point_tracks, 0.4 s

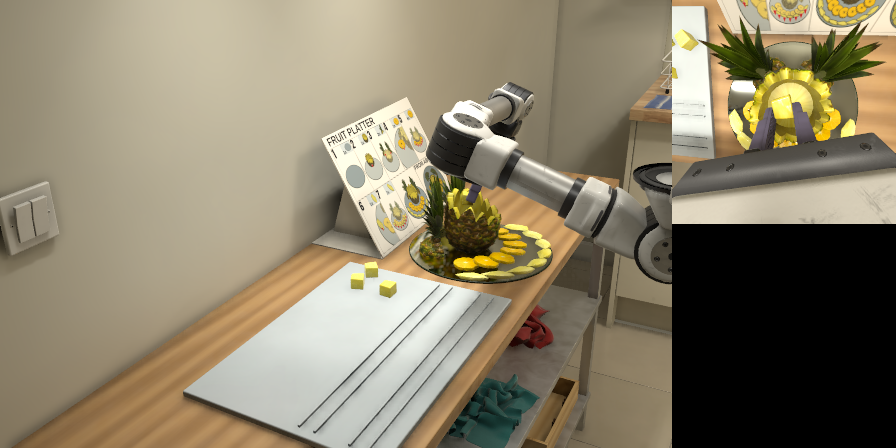R 303 -66 1610, -30 84 45, 28 -38 88, 25. Base. Camera 718, -4 -92 -39
0: (493.5, 144.9, 1.555)
1: (470.9, 196.6, 1.590)
2: (473.2, 189.7, 1.630)
base: (0.000, 0.000, 0.000)

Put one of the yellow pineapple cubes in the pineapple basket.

0: (488.1, 169.5, 1.584)
1: (465.8, 219.4, 1.620)
2: (468.1, 212.3, 1.658)
